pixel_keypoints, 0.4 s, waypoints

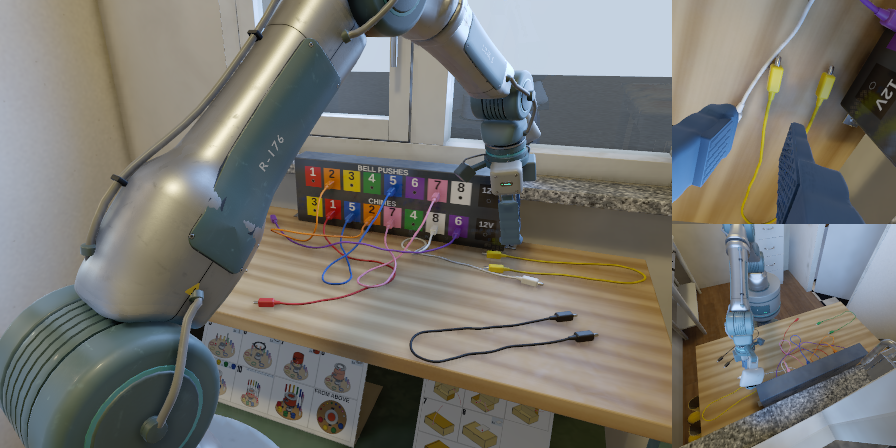R 318 3 867, 25 81 53, 28 -58 76, 34. Base. Camera 460, -3 -91 -40

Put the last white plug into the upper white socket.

R686466498687564496695537489 B500500500
